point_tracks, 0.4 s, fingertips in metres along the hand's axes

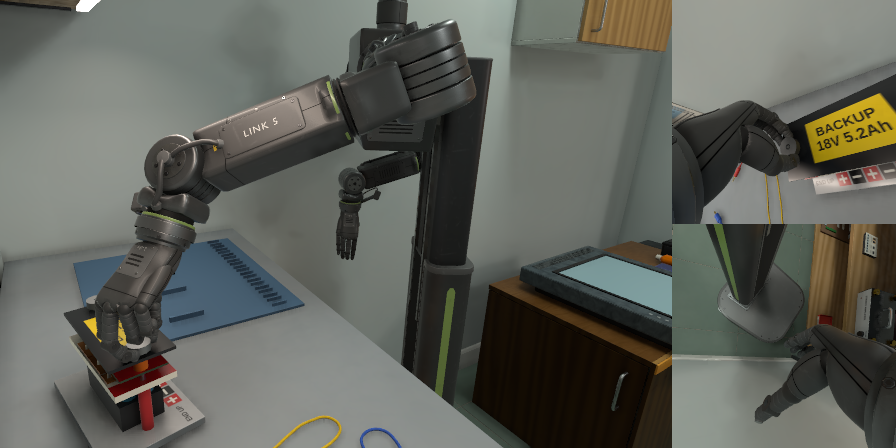R 48 58 1385, -1 57 82, -8 82 -57, 81, tips 13 -10 103, 18 89 104, 3 90 105, -11 90 102, -24 88 86. L -224 135 516, 3 93 38, 47 -35 81, 18, tips 13 -23 104, 20 -55 105, 5 -53 105, -8 -34 54, -18 -33 49. Base. Camera 1285, 3 -95 -31
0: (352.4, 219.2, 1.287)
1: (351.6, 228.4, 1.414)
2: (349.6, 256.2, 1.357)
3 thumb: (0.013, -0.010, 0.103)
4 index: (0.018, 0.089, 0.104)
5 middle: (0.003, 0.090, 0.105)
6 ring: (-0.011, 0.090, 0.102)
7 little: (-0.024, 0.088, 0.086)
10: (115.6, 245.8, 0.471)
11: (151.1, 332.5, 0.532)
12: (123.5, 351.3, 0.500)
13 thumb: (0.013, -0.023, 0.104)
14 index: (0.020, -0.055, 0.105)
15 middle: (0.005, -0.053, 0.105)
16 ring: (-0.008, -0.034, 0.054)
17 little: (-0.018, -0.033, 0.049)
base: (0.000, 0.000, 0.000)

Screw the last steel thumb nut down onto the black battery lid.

0: (352.5, 219.1, 1.287)
1: (351.7, 228.4, 1.414)
2: (349.7, 256.1, 1.357)
10: (115.1, 245.7, 0.473)
11: (147.3, 338.1, 0.523)
12: (128.8, 346.7, 0.509)
13 thumb: (0.016, -0.052, 0.093)
14 index: (0.018, -0.040, 0.100)
15 middle: (0.005, -0.040, 0.099)
16 ring: (-0.008, -0.034, 0.052)
17 little: (-0.017, -0.033, 0.047)
